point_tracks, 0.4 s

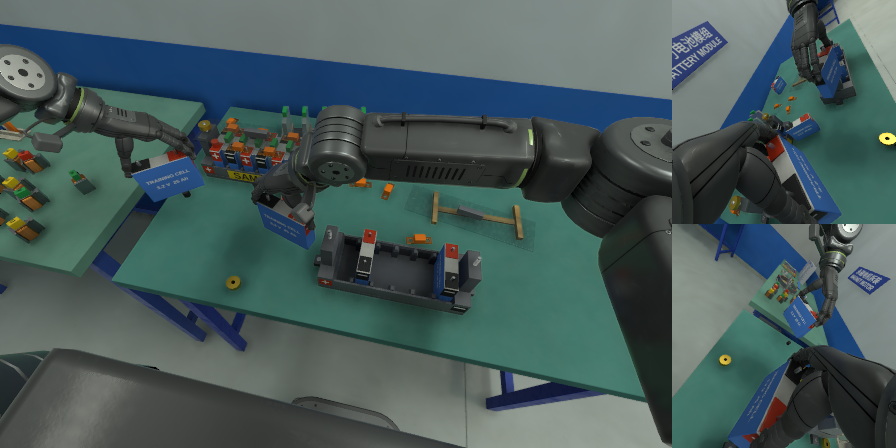R -86 -19 518, 0 57 82, -87 -40 28, 81, tips 14 -12 102, 18 97 100, 3 96 103, -10 90 102, -24 87 86. L -319 -109 554, 0 57 82, -90 35 -25, 81, tips 13 14 102, 19 -95 101, 3 -94 104, -10 -88 102, -23 -86 87. Base. Head 12 55. Camera 1468, 0 -57 -82
0: (272.7, 159.1, 0.420)
1: (309.4, 223.6, 0.504)
2: (260.5, 200.5, 0.532)
3: (0.014, -0.012, 0.102)
4: (0.018, 0.097, 0.100)
5: (0.003, 0.096, 0.103)
6: (-0.010, 0.090, 0.102)
7: (-0.024, 0.087, 0.086)
10: (121.6, 104.1, 0.455)
11: (129.9, 171.7, 0.541)
12: (187.8, 154.8, 0.566)
13: (0.013, 0.014, 0.102)
14: (0.019, -0.095, 0.101)
15: (0.003, -0.094, 0.104)
16: (-0.010, -0.088, 0.102)
17: (-0.023, -0.086, 0.087)
base: (0.000, 0.000, 0.000)
head: (0.210, 0.959)

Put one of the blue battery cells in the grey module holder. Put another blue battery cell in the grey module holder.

0: (320.0, 130.3, 0.421)
1: (343.9, 204.5, 0.500)
2: (303.0, 172.9, 0.540)
3: (0.011, 0.014, 0.104)
4: (0.017, 0.074, 0.105)
5: (0.003, 0.080, 0.105)
10: (145.4, 108.0, 0.448)
11: (150.3, 177.3, 0.532)
12: (207.2, 157.3, 0.561)
13: (0.011, -0.008, 0.105)
14: (0.018, -0.067, 0.107)
15: (0.003, -0.075, 0.106)
head: (0.213, 0.959)
